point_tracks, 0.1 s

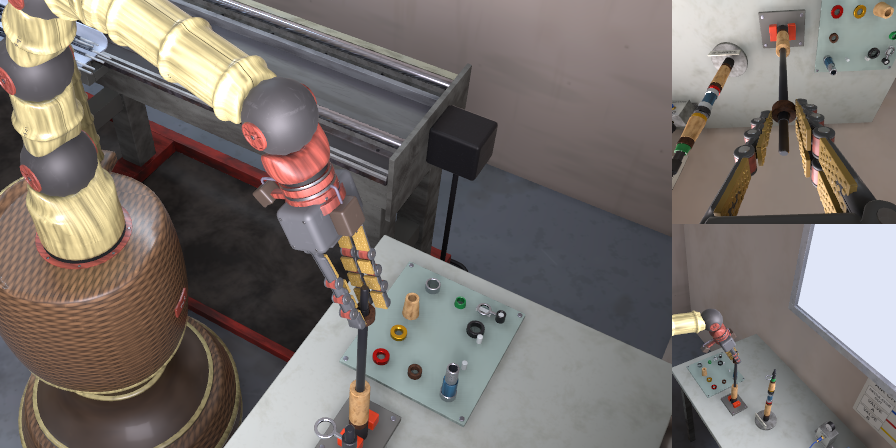R 32 99 1015, 33 77 54, 53 -63 57, 28. Camera 1166, 0 -67 -75
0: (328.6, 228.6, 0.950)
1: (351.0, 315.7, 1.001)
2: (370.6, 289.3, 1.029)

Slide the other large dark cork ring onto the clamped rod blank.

0: (328.6, 254.5, 0.984)
1: (351.7, 335.7, 1.038)
2: (368.2, 312.6, 1.062)
